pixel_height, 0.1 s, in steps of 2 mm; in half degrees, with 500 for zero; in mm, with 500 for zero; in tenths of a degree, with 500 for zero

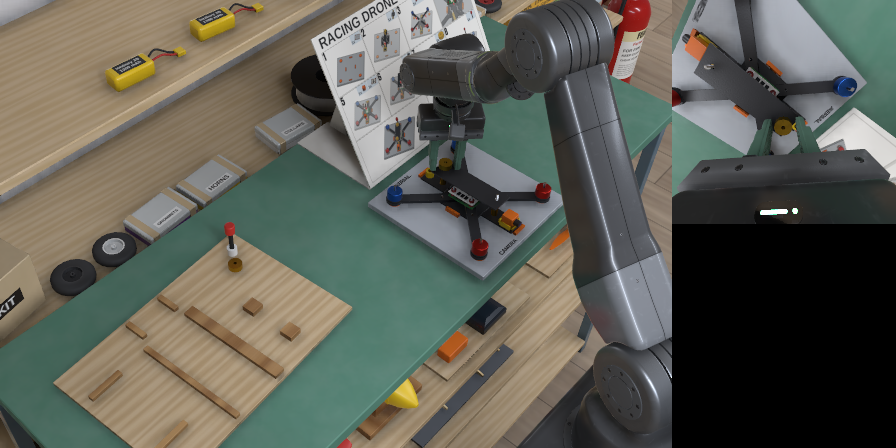R 208 1073 1173, 0 100 0, -100 0 -6, 33. Base. Camera 2004, 1 73 69, 100 -1 0

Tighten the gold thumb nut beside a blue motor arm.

R444161466500500500467 B500500500
